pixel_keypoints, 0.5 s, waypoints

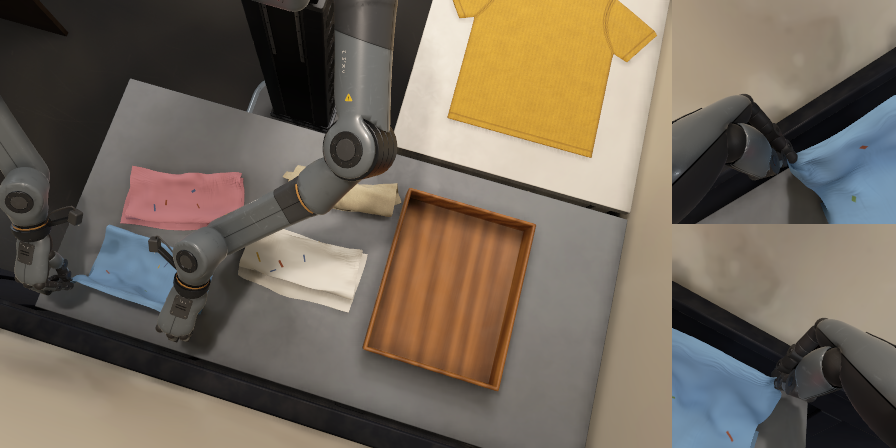R -560 119 1030, 11 41 91, -32 88 -35, 0, tips 16 44 123, 24 51 125, 6 48 125, -13 48 121. L -325 199 1020, -18 32 93, 31 -88 36, 0, tips 11 -47 121, 23 -41 121, 6 -54 127, -13 -48 121. Base. Camera 1165, 0 -20 -98

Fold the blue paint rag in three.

R201541520240565518234583515t504525488i499485492m500491495r500500500 L341613521350625517346639517t508481491i500508496m500513494r500500500 B500500500
